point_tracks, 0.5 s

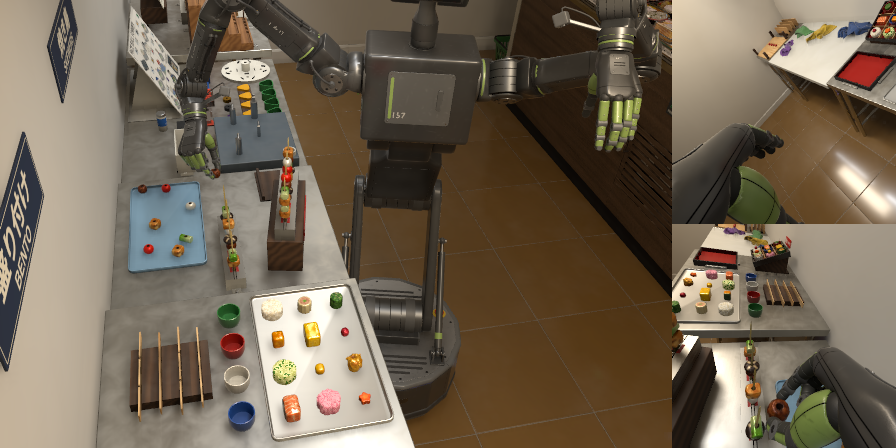R -316 -136 1684, 37 79 48, -30 59 -75, 10, tips 15 27 124, 16 61 126, 7 44 69, -10 41 61, -21 40 55. L 483 -180 1217, -3 78 63, 5 -63 78, 96, tips 15 12 123, 21 -106 124, 4 -106 125, -13 -107 122, -28 -104 102. Base. Camera 1161, 3 -78 -63
0: (190.6, 130.2, 1.626)
1: (215.2, 167.2, 1.696)
2: (210.1, 173.5, 1.673)
3: (0.015, 0.027, 0.124)
4: (0.016, 0.061, 0.126)
5: (0.007, 0.044, 0.069)
6: (-0.010, 0.041, 0.061)
7: (-0.021, 0.040, 0.055)
10: (612.9, 66.8, 1.141)
11: (585.8, 111.0, 1.262)
12: (601.8, 142.9, 1.172)
13: (0.015, 0.012, 0.123)
14: (0.021, -0.106, 0.124)
15: (0.004, -0.106, 0.125)
16: (-0.013, -0.107, 0.122)
17: (-0.028, -0.104, 0.102)
base: (0.000, 0.000, 0.000)

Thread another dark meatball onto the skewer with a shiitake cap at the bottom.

0: (198.7, 139.6, 1.627)
1: (222.1, 177.3, 1.693)
2: (218.8, 181.5, 1.678)
3: (0.015, 0.033, 0.123)
4: (0.016, 0.057, 0.124)
10: (613.5, 67.1, 1.141)
11: (586.3, 111.3, 1.262)
12: (602.4, 143.2, 1.172)
